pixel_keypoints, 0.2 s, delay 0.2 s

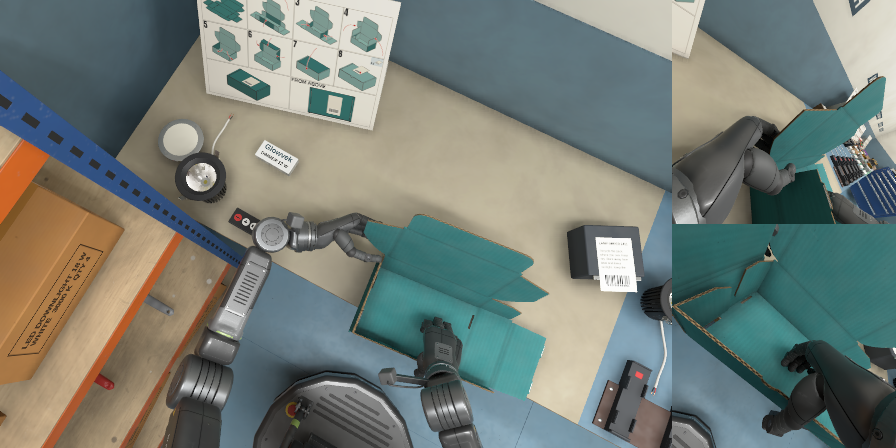R 186 265 946, -5 34 94, 28 -90 34, 74, tips 15 -4 123, 22 86 124, 4 85 124, -12 91 122, -28 92 108. L 89 57 892, 80 60 2, -55 74 -39, 26, tips 17 -33 122, 21 -73 125, 4 -73 125, -13 -76 121, -28 -78 109. Base. Camera 1762, 1 -22 -97

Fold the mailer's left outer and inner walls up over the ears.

R599674517581721510590651516t500506501i500507501m500514502r500500500l500500500 L503512511544584494562534506t498533502i500495500m500496500r500498500l500498500 B500500500
